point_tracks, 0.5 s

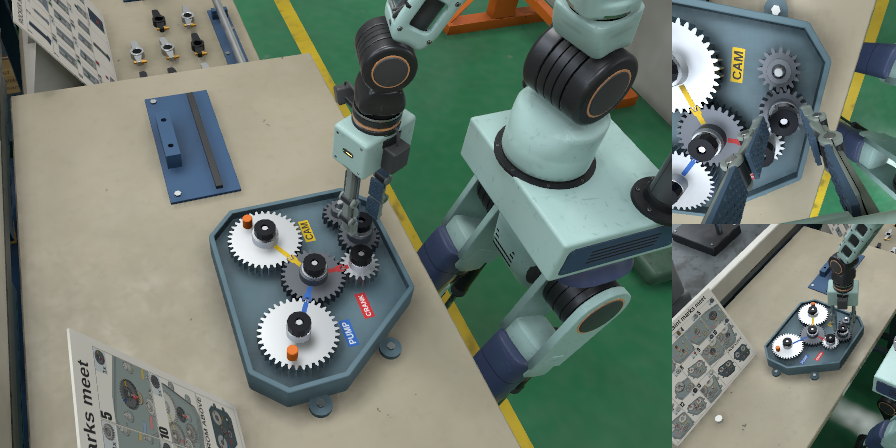R 39 -16 980, -7 65 76, 71 -50 49, 40. Base. Camera 828, 7 -65 -75
0: (370.0, 153.7, 0.889)
1: (347.2, 222.5, 0.965)
2: (375.2, 202.6, 0.995)
base: (0.000, 0.000, 0.000)

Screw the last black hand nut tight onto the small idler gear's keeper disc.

0: (370.1, 153.6, 0.889)
1: (352.5, 218.8, 0.970)
2: (370.2, 206.2, 0.989)
